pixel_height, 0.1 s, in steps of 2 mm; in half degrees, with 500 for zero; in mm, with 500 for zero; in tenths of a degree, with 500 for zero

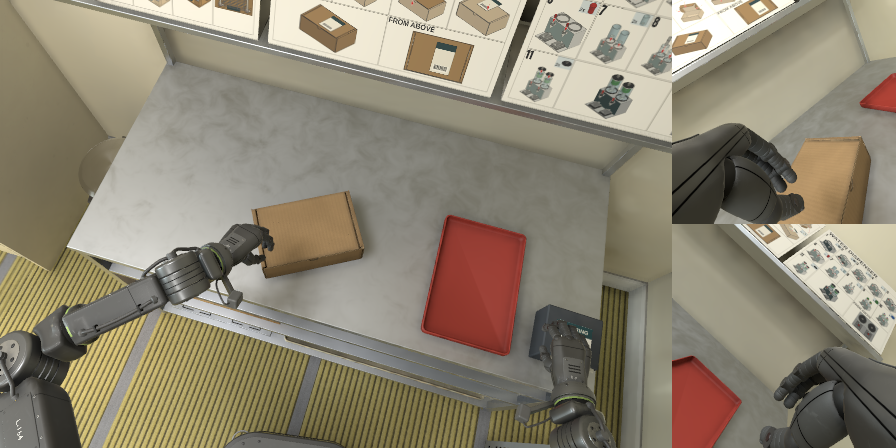R 408 897 151, 9 86 50, 16 -50 85, 26, tips 13 20 104, 17 59 106, 4 59 105, -10 59 102, -23 61 92. L -119 892 317, 30 95 11, -47 24 -85, 10, tips 13 -28 105, 18 -51 105, 3 -51 105, -11 -51 102, -23 -53 92. Base. Camera 1829, 2 92 39, 100 -2 0

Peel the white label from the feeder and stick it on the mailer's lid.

R577368468496510501499t500500501i500499500r500500500l500499500 L263251469500500500501t500500500i500500500m500500500r500500500 B500500500
